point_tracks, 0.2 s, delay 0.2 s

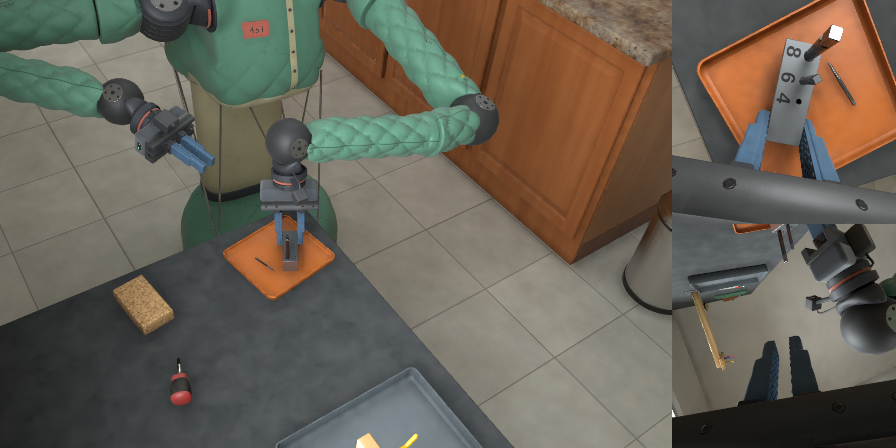R -243 -114 1287, 80 57 -19, 56 -58 59, 13. L -93 27 1413, -2 88 48, -100 2 -7, 30. Camera 1057, 5 -70 -71
0: (154.4, 125.9, 1.310)
1: (197.2, 165.9, 1.278)
2: (209.0, 156.5, 1.297)
10: (288.3, 182.9, 1.355)
11: (276.5, 236.8, 1.411)
12: (301.1, 236.4, 1.414)

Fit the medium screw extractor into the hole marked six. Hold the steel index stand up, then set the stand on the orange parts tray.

0: (154.3, 125.7, 1.311)
1: (197.1, 165.7, 1.278)
2: (208.9, 156.4, 1.297)
10: (288.4, 184.2, 1.358)
11: (283.9, 237.9, 1.414)
12: (293.9, 237.8, 1.416)
